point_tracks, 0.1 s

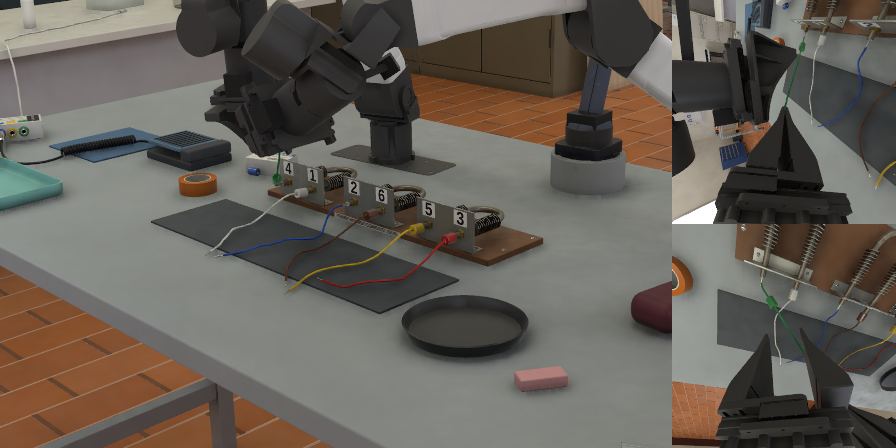R -80 -100 1421, 9 94 33, 95 3 -32, 40. L -58 -107 1312, -51 29 81, 38 92 -9, 1. Camera 1293, -4 -94 -33
0: (261.4, 50.5, 1.381)
1: (249.8, 144.0, 1.431)
2: (293.8, 144.2, 1.411)
10: (337.9, 92.0, 1.215)
11: (288.6, 139.7, 1.311)
12: (281.7, 123.1, 1.313)

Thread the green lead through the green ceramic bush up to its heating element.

0: (261.6, 50.5, 1.381)
1: (249.9, 144.1, 1.431)
2: (293.9, 144.3, 1.411)
10: (337.9, 92.0, 1.215)
11: (288.4, 139.3, 1.311)
12: (281.9, 123.7, 1.313)
